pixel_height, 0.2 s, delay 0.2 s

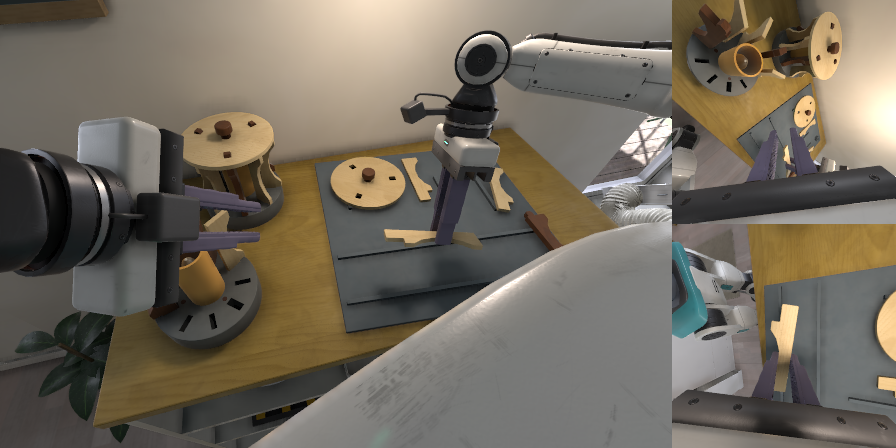R 178 408 324, -4 94 -34, 1 34 94, 21. L -105 272 231, 31 74 60, 3 -63 77, 23. Base. Head -32 50. Camera 533, 0 77 64, 100 0 0

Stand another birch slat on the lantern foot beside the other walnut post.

R420229138491532489479 L249222266508507503500 B500500500
